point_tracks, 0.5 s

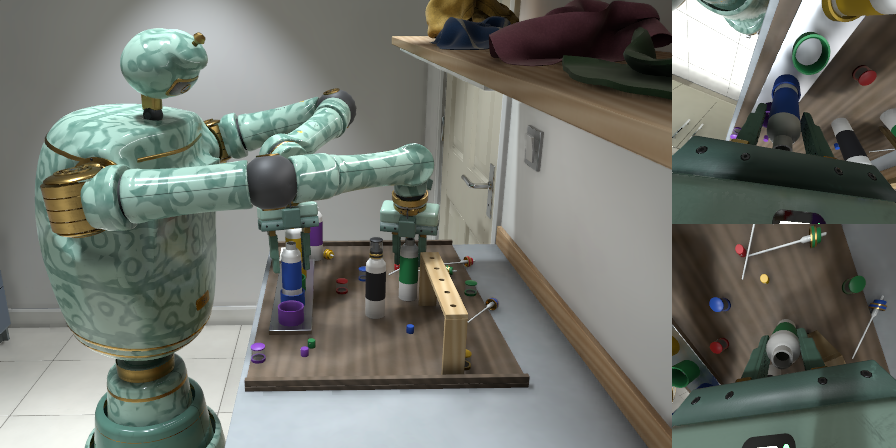R 149 71 1259, 5 86 51, 97 8 -23, 37. L -87 80 1205, 6 99 12, 96 -9 26, 48. Base. Camera 570, 0 -95 -32
0: (409.0, 206.1, 1.198)
1: (394.5, 256.3, 1.265)
2: (422.3, 258.9, 1.252)
10: (285.8, 202.8, 1.190)
11: (307.3, 262.1, 1.214)
12: (273.1, 266.0, 1.196)
base: (0.000, 0.000, 0.000)

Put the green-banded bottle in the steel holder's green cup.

0: (408.9, 206.0, 1.198)
1: (395.3, 256.4, 1.265)
2: (421.4, 258.7, 1.252)
10: (285.3, 187.6, 1.187)
11: (306.6, 247.4, 1.211)
12: (272.3, 251.0, 1.193)
